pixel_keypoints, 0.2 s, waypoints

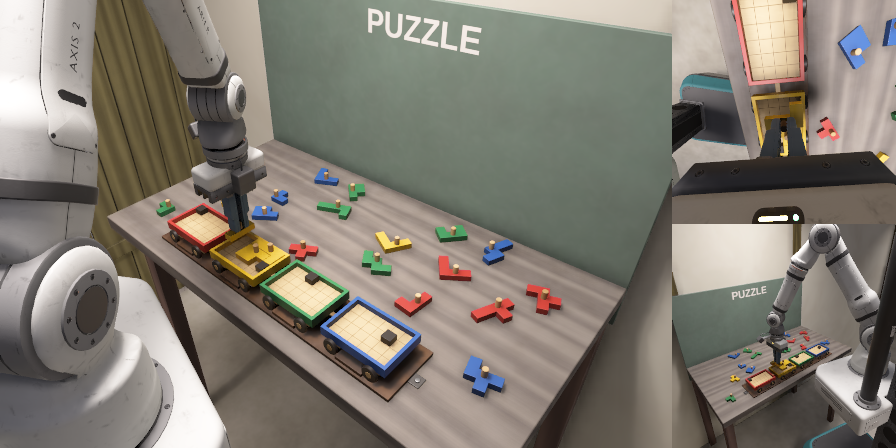R -167 -4 868, 3 81 58, 68 -44 58, 8. Base. Camera 589, -3 -81 -58

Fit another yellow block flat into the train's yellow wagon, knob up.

R393407504399503507408495501 B500500500
